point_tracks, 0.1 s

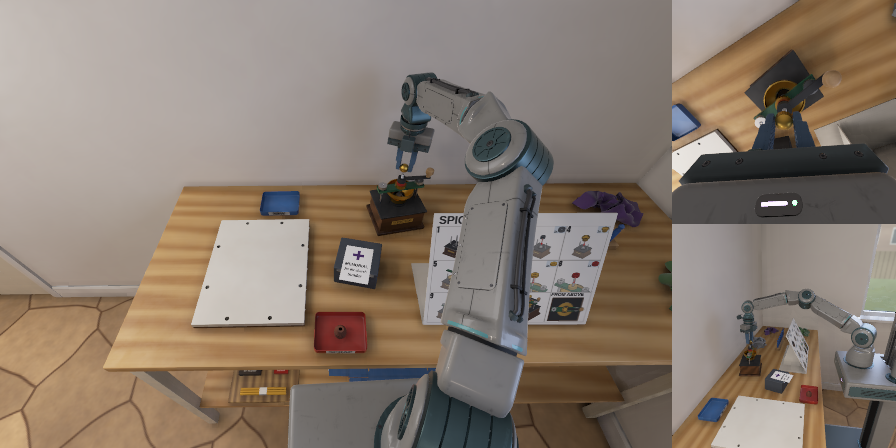R 198 -168 922, -1 66 75, 93 27 -24, 25. Base. Head -3 49. Camera 800, 0 -66 -75
0: (411.4, 127.7, 0.832)
1: (396.1, 162.9, 0.928)
2: (411.3, 166.5, 0.917)
base: (0.000, 0.000, 0.000)
head: (-0.051, 0.849)

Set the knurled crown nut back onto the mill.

0: (410.1, 133.8, 0.844)
1: (396.8, 168.1, 0.938)
2: (408.4, 171.0, 0.930)
